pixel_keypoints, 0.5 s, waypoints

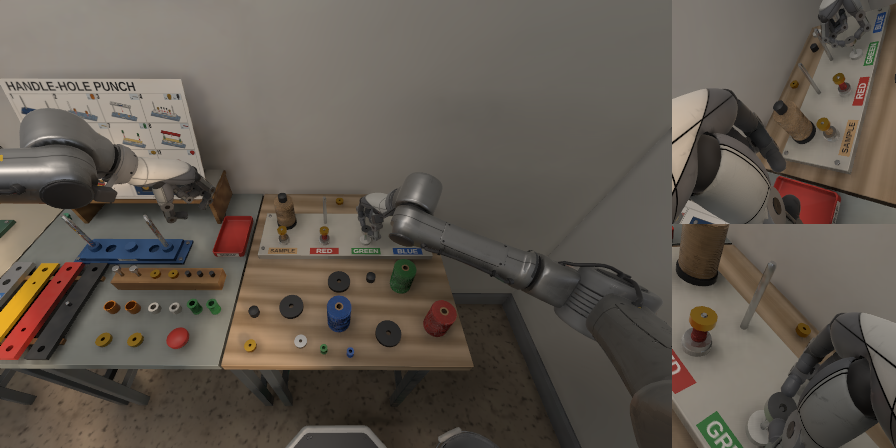R 83 16 768, -11 70 71, -42 -68 60, 11, tips 16 31 122, 18 70 124, 7 47 73, -11 45 65. L -299 -25 593, 0 67 74, -71 53 -47, 12, tips 16 -31 122, 18 -71 123, 7 -47 80, -11 -43 71. Base. Head 0 48. Camera 649, 0 -67 -75

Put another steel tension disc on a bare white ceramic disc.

R538471534530522535527514526t500503499i501497499m500500500r500500499 L333411500349488498366474503t500500500i500500500m499500500r500500499 B500500500
